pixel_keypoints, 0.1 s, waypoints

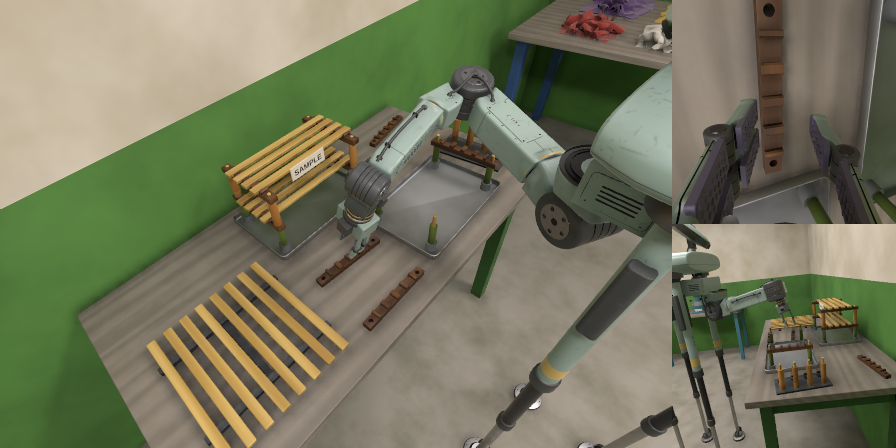R 34 44 914, -11 49 86, -65 -70 31, 42. Base. Camera 1552, -10 -68 -73

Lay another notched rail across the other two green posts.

R503469537516530506500511523 B500500500
